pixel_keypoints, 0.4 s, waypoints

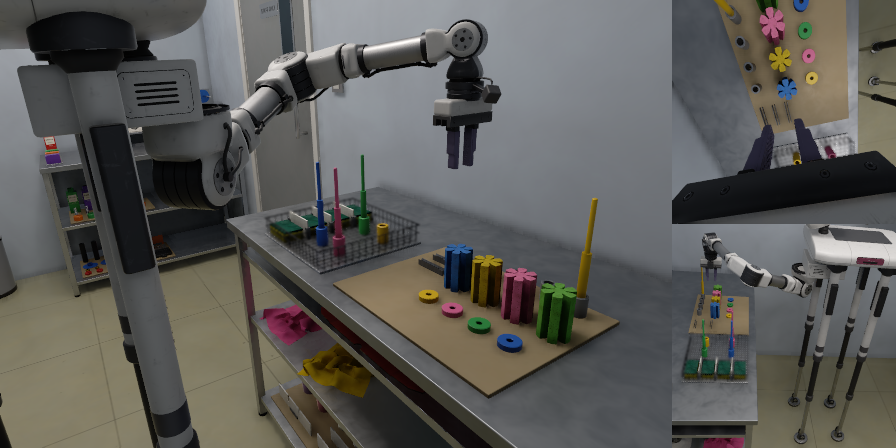R 247 -125 904, 4 94 34, -85 21 -48, 30. Base. Camera 471, -5 -94 -33

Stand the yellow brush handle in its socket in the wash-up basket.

R711312384713412391695420388
